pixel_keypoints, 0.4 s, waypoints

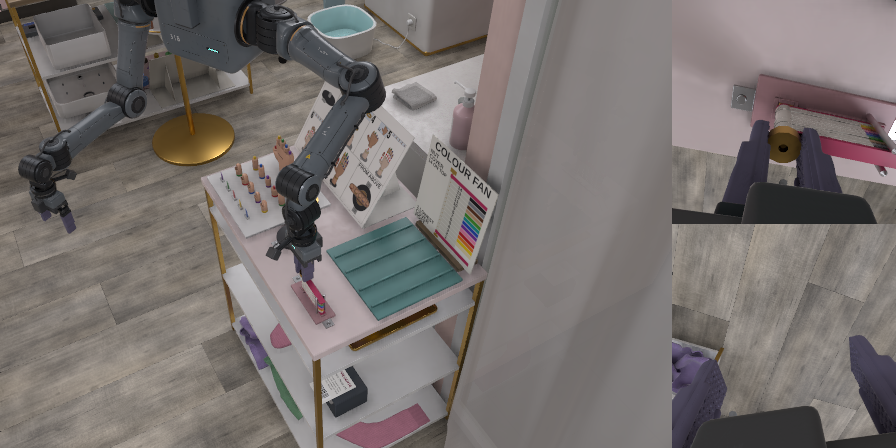R -836 -7 1971, 0 70 71, -86 -36 36, 94. L -78 118 1626, 0 70 71, 52 61 -60, 23. Base. Camera 2097, 0 -70 -71

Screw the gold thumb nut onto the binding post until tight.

R211452500 L466520500469574503467565496 B500500500
